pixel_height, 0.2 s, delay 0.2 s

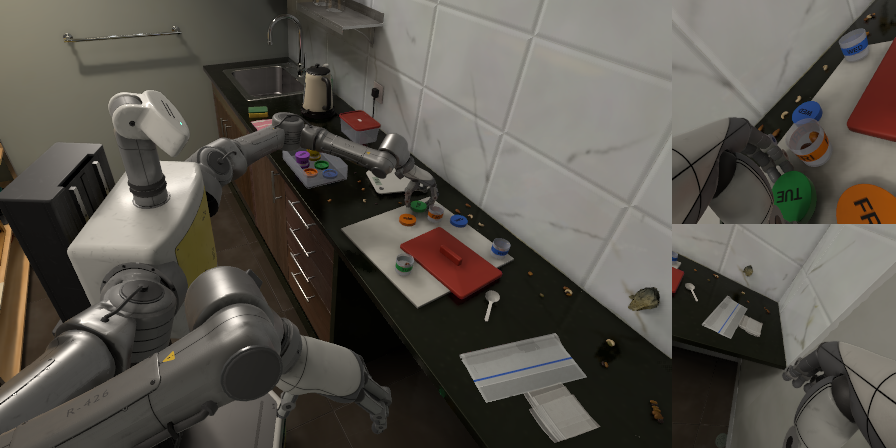R 13 540 298, 0 100 0, 100 0 0, 104, tips 9 -10 133, 25 112 135, 6 113 135, -11 113 131. L 316 820 1177, 2 100 -1, -99 2 -11, 50, tips 13 -15 134, 26 -81 135, 6 -81 136, -11 -45 63. Base. Camera 855, 2 61 79, 100 -4 0

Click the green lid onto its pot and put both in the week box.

R328405316500500500500i500500500 L420192106498493506484t501486498i499506499m500506498r500498497 B500500500
